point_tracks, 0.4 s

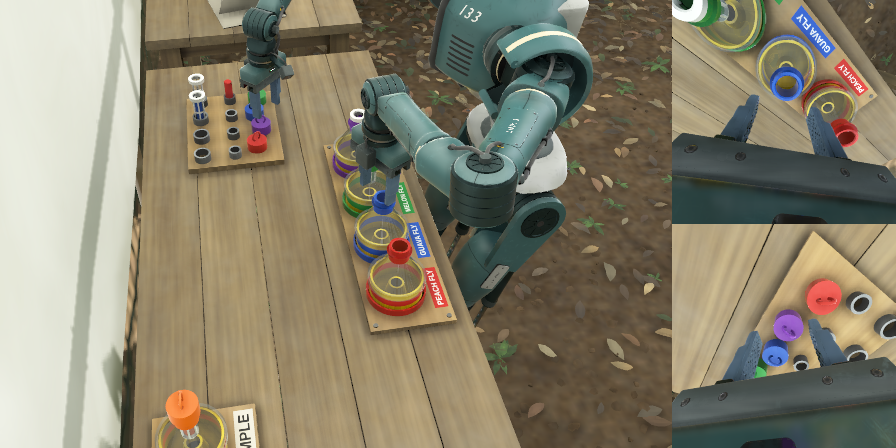R -163 -276 1624, -1 70 71, -57 58 -58, 58. L 78 -67 1299, -1 70 71, 63 56 -54, 59. Base. Camera 1053, 0 -70 -71
0: (262.0, 60.0, 1.538)
1: (275.7, 96.7, 1.646)
2: (254.7, 112.8, 1.601)
10: (380.1, 136.2, 1.214)
11: (390.9, 198.6, 1.277)
12: (362.9, 176.2, 1.320)
base: (0.000, 0.000, 0.000)

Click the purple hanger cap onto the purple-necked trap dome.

0: (255.2, 65.0, 1.558)
1: (269.3, 101.2, 1.665)
2: (247.3, 116.6, 1.621)
10: (380.1, 136.3, 1.214)
11: (390.9, 198.6, 1.277)
12: (362.9, 176.2, 1.321)
